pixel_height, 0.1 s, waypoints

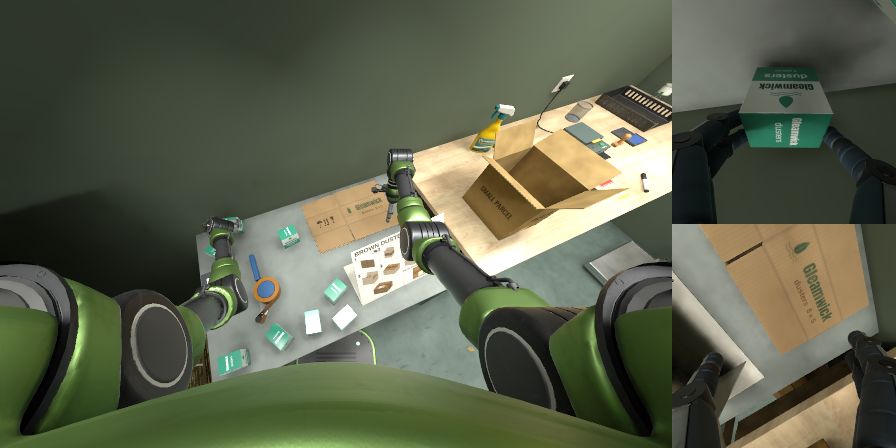R 222 800 564, 0 98 21, 0 -21 98, 126, tips 0 -75 146, 12 74 147, -12 74 147. L -506 912 528, -3 81 58, -100 0 -5, 77, tips 0 49 145, 12 -46 147, -12 -44 147. Base. Head 0 60. Camera 1025, 0 87 50, 100 0 0

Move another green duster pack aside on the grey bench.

R386202226499500500500 L228223108486500501485t500491500i500508500m500506500 B500500500 E500497
